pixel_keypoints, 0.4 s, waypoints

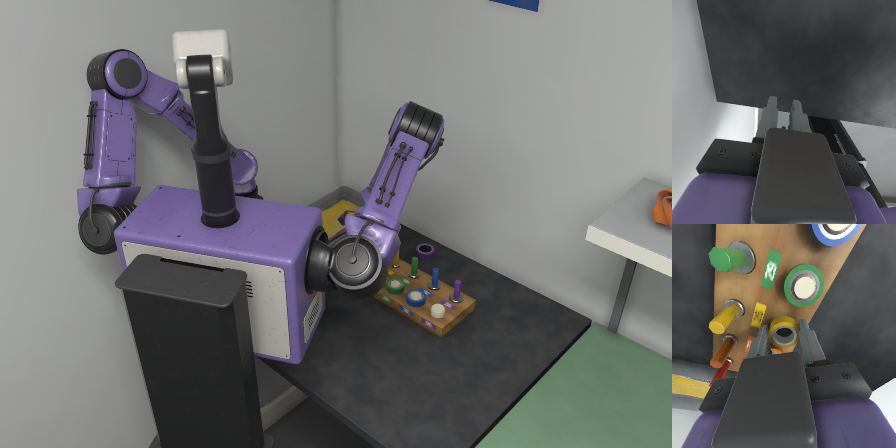R 104 113 1757, 2 82 57, -21 56 -80, 41. L -210 43 1677, 2 82 57, 71 39 -58, 20. Base. Camera 1159, -2 -82 -57

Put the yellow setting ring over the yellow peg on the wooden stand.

R541513504542561502538581506 L407463500417531500407520500 B500500500
